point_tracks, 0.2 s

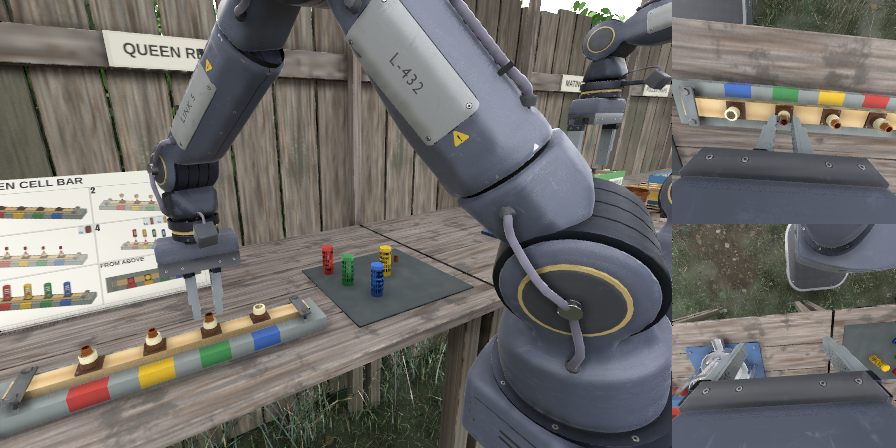R 529 -133 663, 3 96 28, -89 15 -44, 110. L -204 134 501, 3 96 27, -89 15 -44, 21. Base. Camera 339, -3 -96 -28
0: (598.2, 98.8, 0.629)
1: (602.2, 157.8, 0.691)
2: (569.1, 162.0, 0.634)
10: (195.6, 235.4, 0.469)
11: (192.9, 310.7, 0.492)
12: (220.1, 303.9, 0.510)
base: (0.000, 0.000, 0.000)

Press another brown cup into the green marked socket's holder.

0: (598.3, 98.9, 0.629)
1: (602.2, 157.9, 0.691)
2: (569.1, 162.0, 0.634)
10: (195.1, 231.9, 0.465)
11: (192.6, 307.3, 0.490)
12: (219.8, 300.6, 0.508)
